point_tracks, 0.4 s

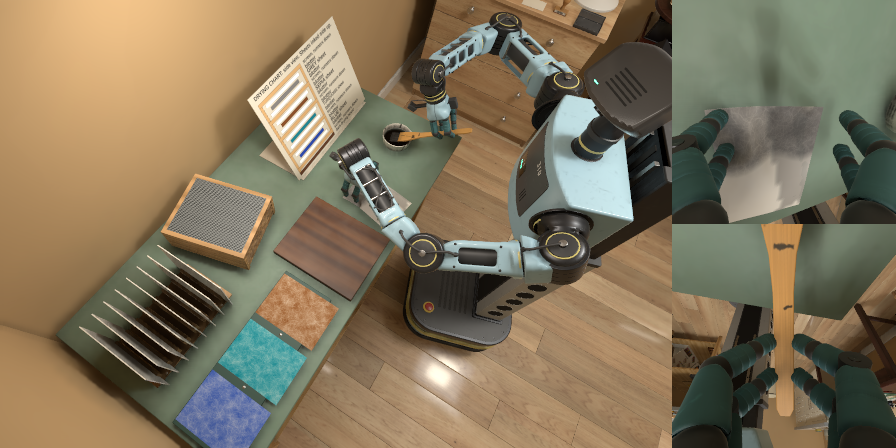R 343 -285 1186, 43 55 72, 33 -84 44, 11, tips 19 -13 131, 19 14 131, -19 14 130, -19 -13 131. L 78 -134 1194, 15 19 97, 53 -84 8, 100, tips 19 58 131, 19 -59 131, -19 -58 131, -19 58 131. Base. Camera 1853, 4 -45 -89
0: (436.4, 100.5, 1.101)
1: (444.9, 134.4, 1.180)
2: (446.9, 127.0, 1.193)
3: (0.019, -0.013, 0.131)
4: (0.019, 0.014, 0.131)
5: (-0.019, 0.014, 0.130)
6: (-0.019, -0.013, 0.131)
10: (356.6, 167.1, 1.077)
11: (370.3, 164.0, 1.199)
12: (349.9, 196.1, 1.189)
13: (0.019, 0.058, 0.131)
14: (0.019, -0.059, 0.131)
15: (-0.019, -0.058, 0.131)
16: (-0.019, 0.058, 0.131)
base: (0.000, 0.000, 0.000)

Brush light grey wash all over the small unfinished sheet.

0: (453.6, 103.3, 1.055)
1: (457.8, 137.1, 1.142)
2: (459.0, 132.2, 1.151)
3: (0.019, 0.011, 0.119)
4: (0.019, -0.023, 0.107)
5: (-0.019, -0.021, 0.106)
6: (-0.019, 0.023, 0.106)
10: (356.1, 168.7, 1.081)
11: (370.2, 164.6, 1.202)
12: (349.8, 197.0, 1.194)
14: (0.019, -0.058, 0.132)
